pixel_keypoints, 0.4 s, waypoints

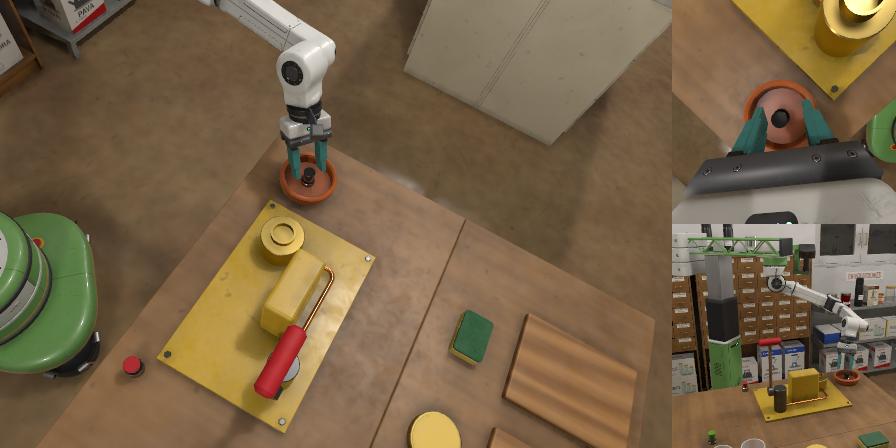R -60 -122 1003, 2 77 64, -88 32 -35, 50. Camera 897, 18 -46 -87

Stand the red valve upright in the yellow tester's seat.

R448357412466435414432442418
